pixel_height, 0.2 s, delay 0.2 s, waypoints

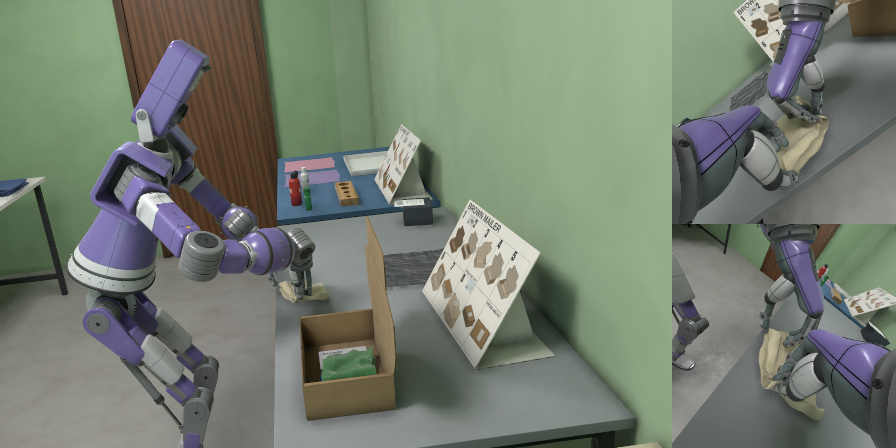R -175 754 1593, 0 100 1, -9 -1 100, 0, tips 15 39 124, 23 50 125, 5 50 126, -12 47 122. L -228 742 1667, 3 100 0, -100 3 -1, 40, tips 15 -20 124, 21 -74 125, 4 -75 125, -12 -75 121. Base. Camera 779, -3 33 95, 100 9 0

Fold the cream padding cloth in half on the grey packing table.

R299292026t504530485i497484492m500489494r500500500 L283282030500501500501t500500500i500500500m500500500r500500500 B500500500
